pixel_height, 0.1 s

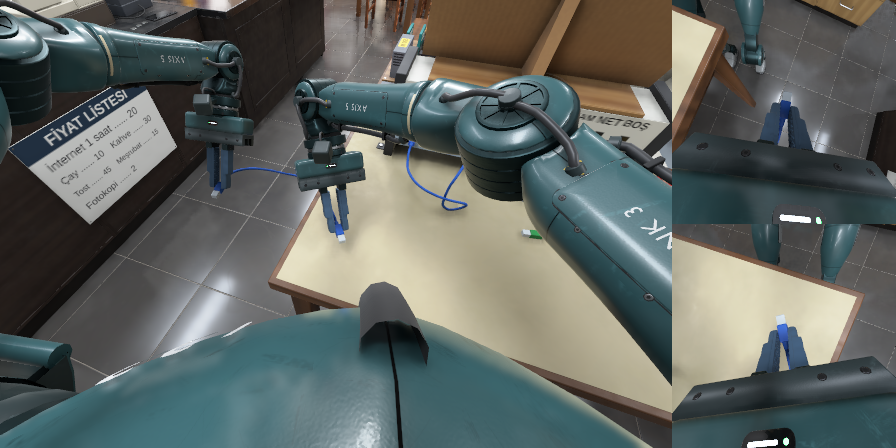R 3 411 320, 15 81 -56, -97 1 -25, 13. L -225 392 411, -12 82 -57, -98 0 20, 13. Base. Head 8 52. Camera 465, 0 79 61, 100 0 0

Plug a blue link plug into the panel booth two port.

R351208090499482500487 L219180073500500500487 B500500500
